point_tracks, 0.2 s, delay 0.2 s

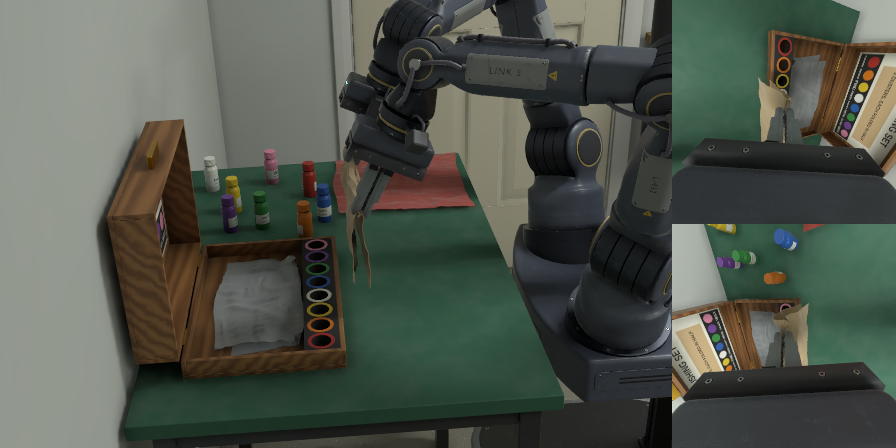R 28 -110 1409, -38 83 41, 92 32 21, 3. L 36 -24 1241, -38 83 40, -92 -32 -21, 3. Base. Camera 734, -6 -89 -46
0: (383.0, 87.0, 1.360)
1: (345.9, 151.6, 1.407)
2: (359.0, 156.4, 1.412)
10: (395.7, 131.3, 1.193)
11: (353.3, 203.2, 1.239)
12: (368.2, 208.5, 1.244)
base: (0.000, 0.000, 0.000)

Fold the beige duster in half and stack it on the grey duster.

0: (383.1, 87.0, 1.360)
1: (346.6, 151.8, 1.407)
2: (358.4, 156.2, 1.411)
10: (395.8, 131.3, 1.193)
11: (354.2, 203.5, 1.239)
12: (367.3, 208.2, 1.243)
